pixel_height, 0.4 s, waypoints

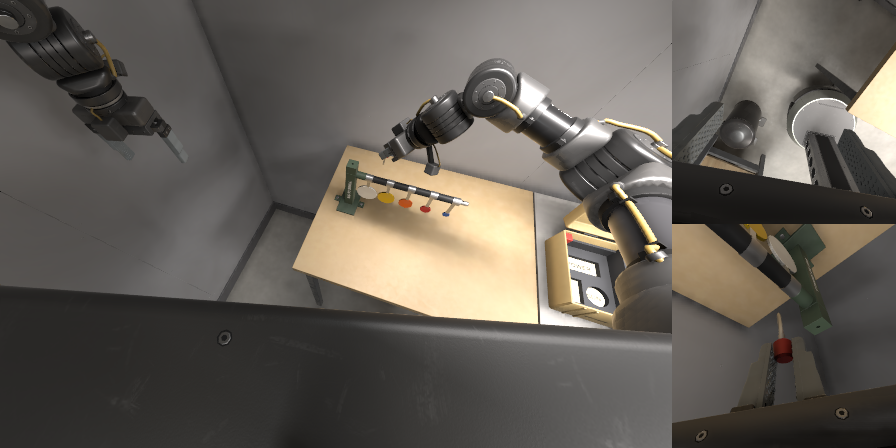R 139 491 486, -36 84 40, -75 0 -66, 17. L -386 387 377, 0 100 0, 100 0 -7, 110. Camera 776, 0 88 48, 100 0 0

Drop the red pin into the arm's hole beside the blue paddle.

R441170270498534500484 L154153389500500500500
